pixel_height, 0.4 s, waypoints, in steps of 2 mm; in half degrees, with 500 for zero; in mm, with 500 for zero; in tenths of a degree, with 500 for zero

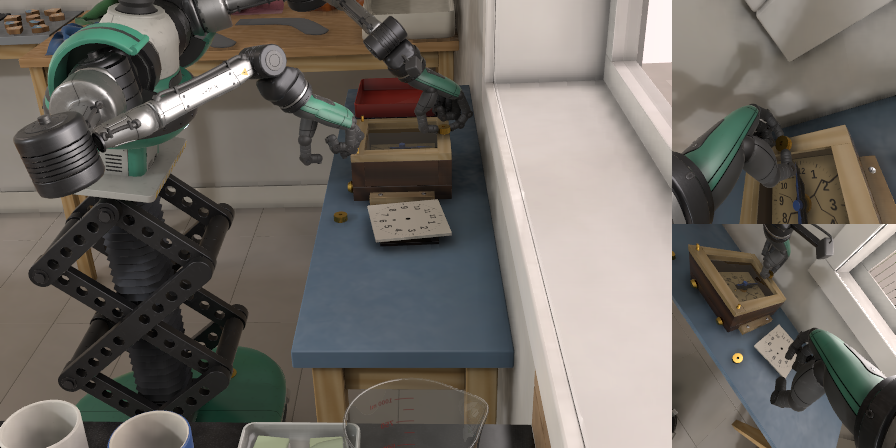R -43 558 1273, 0 100 0, 94 0 35, 18, tips 17 24 106, 17 70 108, 6 43 74, -10 40 66, -22 39 60. L 166 608 1493, 0 100 0, -97 0 -24, 10, tips 17 -29 106, 18 -64 107, 6 -44 72, -10 -40 64, -21 -39 58. Base. Camera 1552, -3 47 88, 100 7 0

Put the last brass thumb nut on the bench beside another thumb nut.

R331162496500500500499t500500500m500500500r500500500l500500500 L442132473501442500490t501491497i501509497m500500496r500500496l501499497 B500500500
